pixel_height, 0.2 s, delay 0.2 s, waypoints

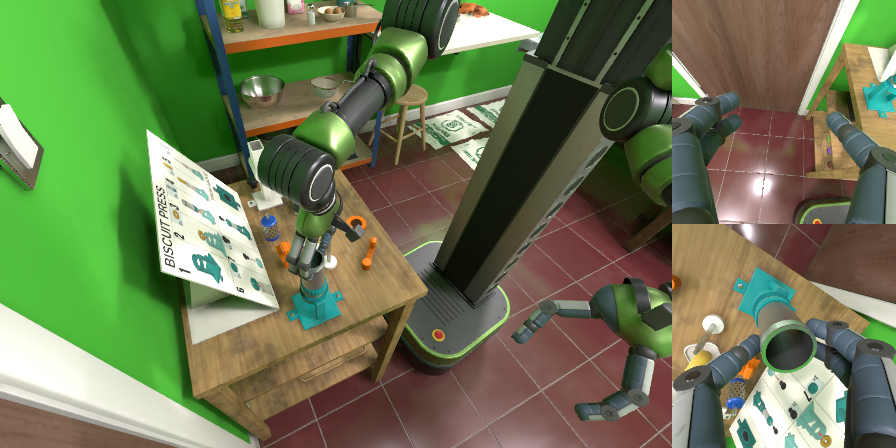R -39 482 325, -12 98 -17, -49 -21 -85, 40, tips 0 -28 145, 12 28 147, -12 28 147. L 287 420 118, -74 57 -35, -43 0 90, 82, tips 0 50 146, 12 -49 147, -12 -49 147. Base. Camera 662, 1 76 66, 100 -1 0

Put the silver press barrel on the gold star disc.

R312262179498630499485t500512497i500488497m500488497 L554368243500500499500t500500500i500500500m500500500 B500500500
